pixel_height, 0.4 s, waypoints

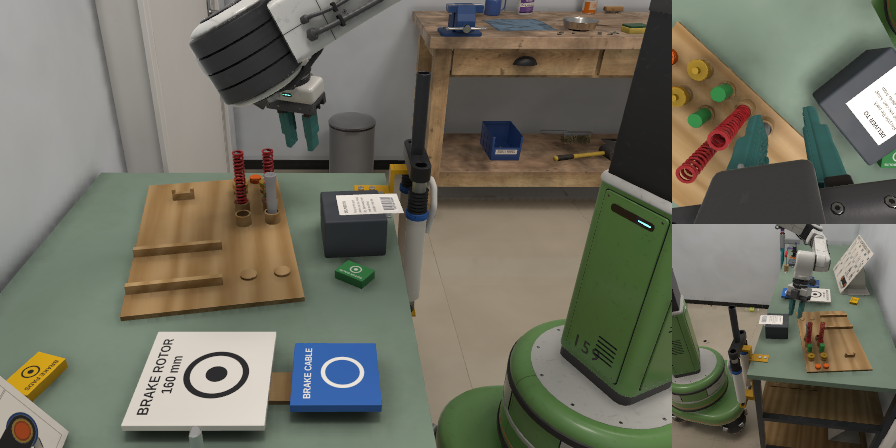R -61 390 999, 10 97 21, 91 0 -42, 33. Base. Camera 558, 0 49 87, 100 0 0

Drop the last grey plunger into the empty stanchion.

R269153148500490501500 B500500500
